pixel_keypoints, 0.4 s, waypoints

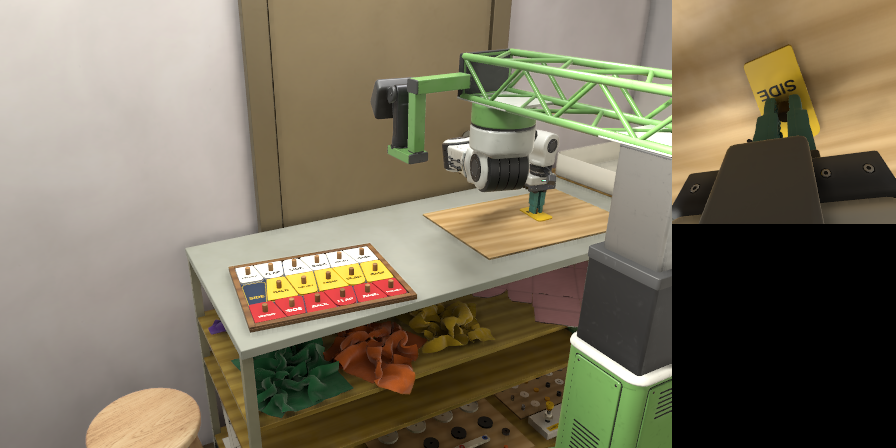R 664 -51 1933, 3 92 40, 97 -12 23, 12. Base. Camera 762, -3 -92 -39

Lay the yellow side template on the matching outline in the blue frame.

R700412490693464491698463490 B500500500
